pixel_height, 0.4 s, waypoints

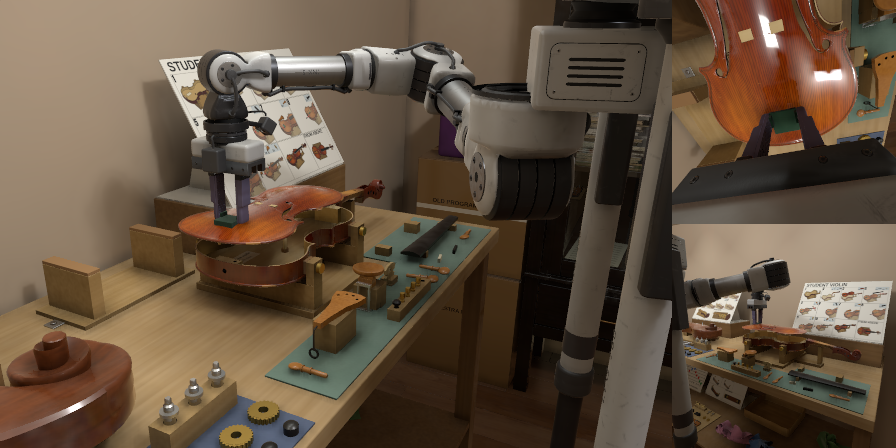R -170 309 947, 0 100 0, 88 0 -48, 35. Base. Camera 464, 0 33 95, 100 0 0

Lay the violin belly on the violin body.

R246210148500500500465 B500500500
